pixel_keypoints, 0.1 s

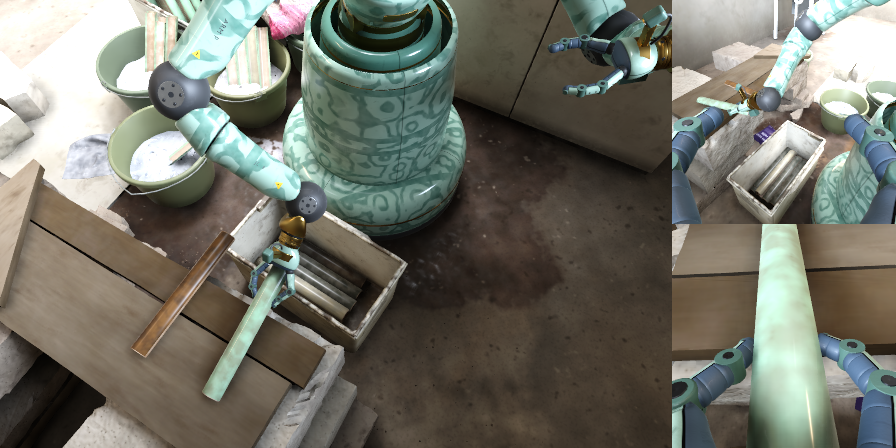R -116 122 800, -39 91 14, -87 -42 25, 25, tips 0 -17 95, 0 19 96. L 275 -188 584, -98 11 17, -1 -86 51, 60, tips 0 36 97, 0 -35 97. Camera 1136, -3 -48 -88

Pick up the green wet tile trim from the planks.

R455496501441604489424595483t500529482i500459467 L834241500718237496733298504t500495501i500510499
